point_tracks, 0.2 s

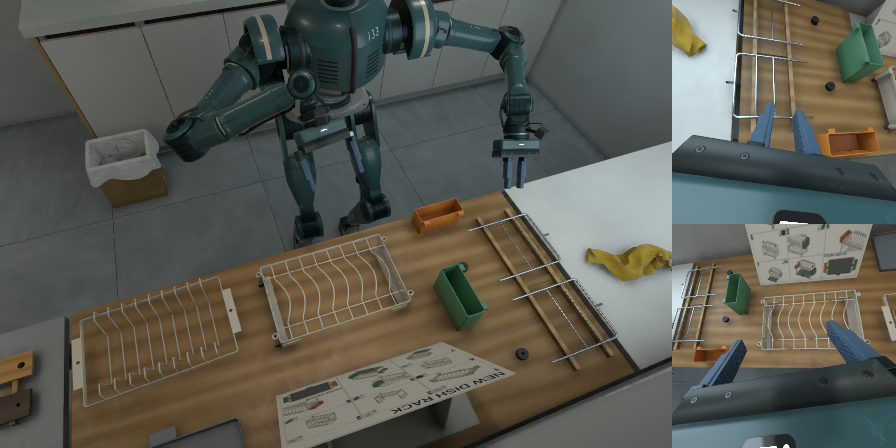R 0 -105 920, 33 92 23, -87 39 -30, 110. L 488 -109 1124, 2 99 17, -99 4 -15, 26. Base. Camera 1000, 3 -57 -82
0: (317.0, 124.1, 0.891)
1: (359.8, 166.0, 0.939)
2: (309.3, 186.5, 0.900)
10: (515.3, 138.5, 1.104)
11: (505.1, 183.4, 1.121)
12: (520.6, 182.9, 1.127)
base: (0.000, 0.000, 0.000)

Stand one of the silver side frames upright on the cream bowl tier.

10: (520.6, 149.9, 1.128)
11: (513.7, 194.0, 1.146)
12: (528.4, 192.2, 1.154)
